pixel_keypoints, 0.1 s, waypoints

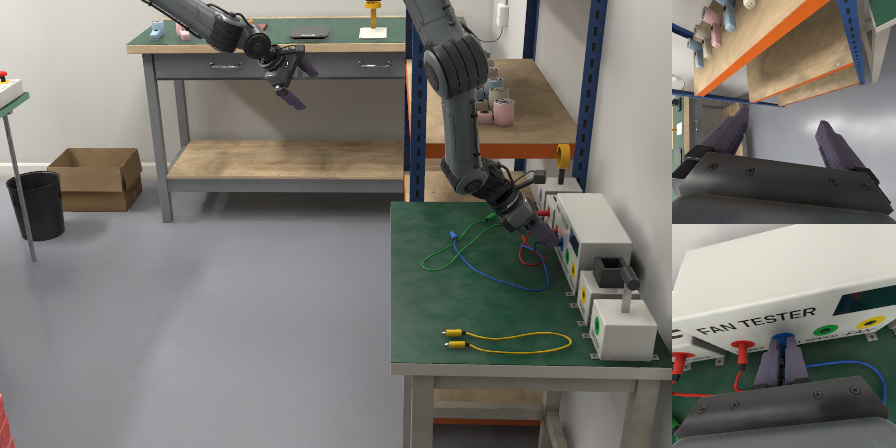R 466 33 1742, 75 62 24, -6 42 -90, 11. L -81 -356 2127, 58 45 67, -31 89 -33, 94. Base. Camera 833, -2 -91 -42

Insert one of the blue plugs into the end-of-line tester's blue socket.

R673470501710519498712525503 L441258500463325500477271500 B500500500
